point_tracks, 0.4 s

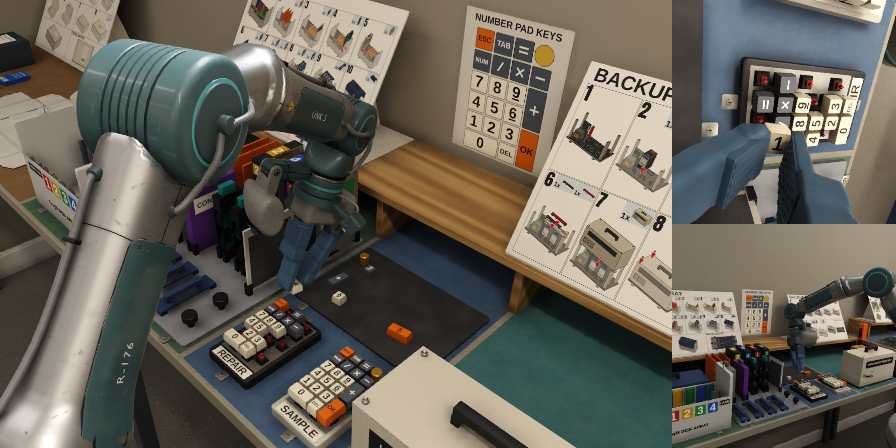R -70 82 949, -31 88 34, -76 -2 -65, 12. Base. Camera 699, 0 -82 -57
0: (312.2, 205.9, 0.908)
1: (296.4, 277.7, 0.959)
2: (279.0, 278.6, 0.938)
base: (0.000, 0.000, 0.000)

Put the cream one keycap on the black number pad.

0: (266.3, 207.5, 0.903)
1: (266.0, 286.0, 0.941)
2: (261.1, 291.6, 0.914)
